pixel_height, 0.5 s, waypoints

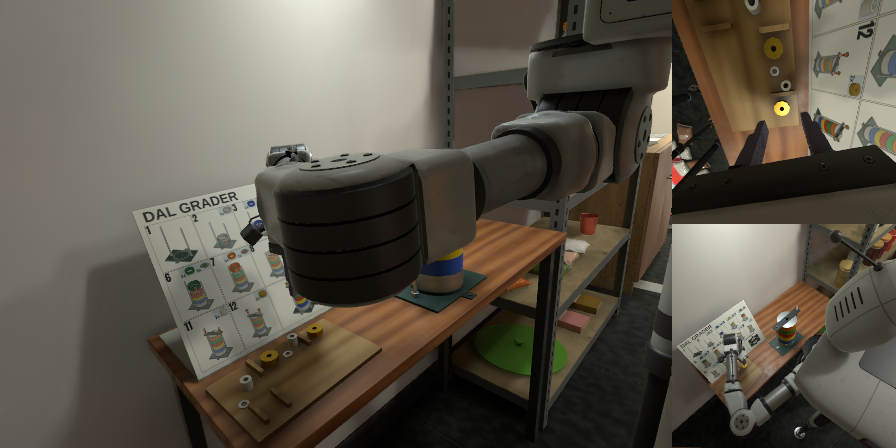R -80 309 597, 0 100 0, -78 0 63, 46. Base. Camera 407, -3 30 95, 100 9 0

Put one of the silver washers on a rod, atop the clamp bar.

R285336041498497501500 B500500500
